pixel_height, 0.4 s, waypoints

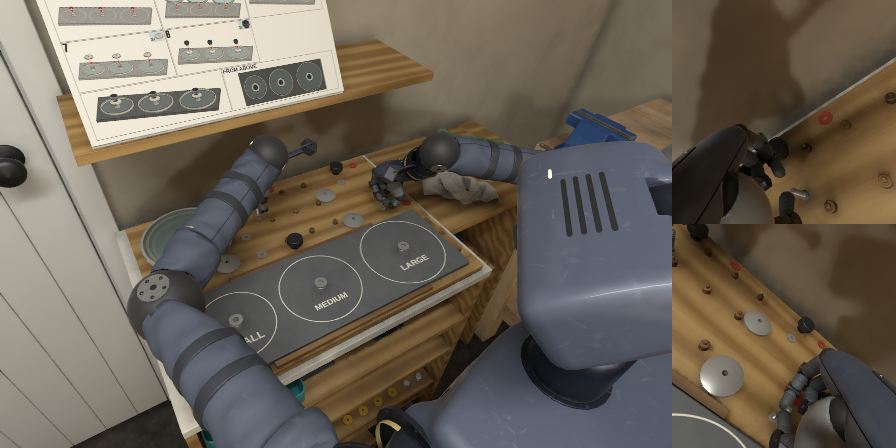R 140 621 745, -1 100 1, -58 -1 82, 0, tips 17 37 106, 19 53 108, 6 44 69, -10 40 61, -21 40 55. L -148 617 713, 0 100 -1, 60 -1 -80, 7, tips 18 -31 106, 18 -63 108, 6 -43 74, -10 -40 66, -21 -39 60. Base. Camera 671, 4 68 73, 100 -5 0

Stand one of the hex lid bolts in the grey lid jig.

R398219079504455505501t501503499i501497498m500500498r499502498l500501499 L254205054501500500499t500500500i500500500m500500500r500500500l500500500 B500500500
